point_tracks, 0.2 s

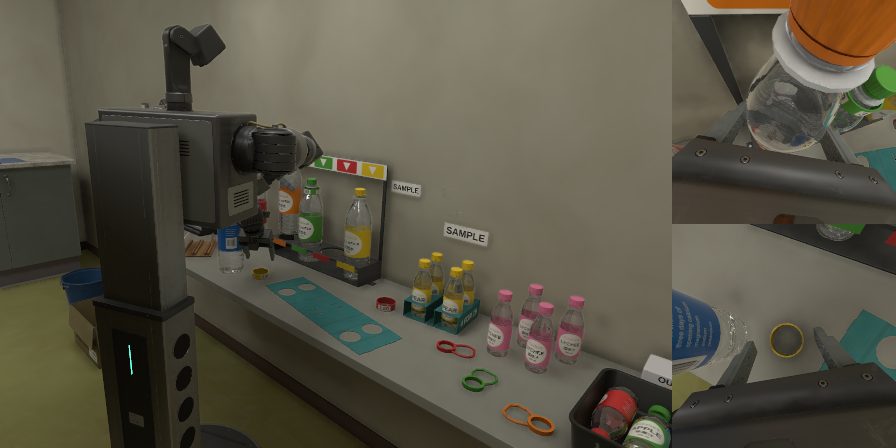R -273 114 1597, 3 71 71, 99 7 -11, 80. L -195 -157 1813, 67 61 42, 33 26 -91, 93. Base. Camera 629, 4 -96 -27
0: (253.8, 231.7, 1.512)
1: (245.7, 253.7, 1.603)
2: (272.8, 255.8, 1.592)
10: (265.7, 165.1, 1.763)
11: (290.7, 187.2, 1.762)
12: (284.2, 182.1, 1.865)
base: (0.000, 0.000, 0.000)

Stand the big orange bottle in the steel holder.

0: (254.9, 238.4, 1.517)
1: (245.6, 260.2, 1.604)
2: (273.0, 261.8, 1.599)
10: (265.1, 164.5, 1.760)
11: (289.9, 186.1, 1.766)
12: (284.2, 181.7, 1.855)
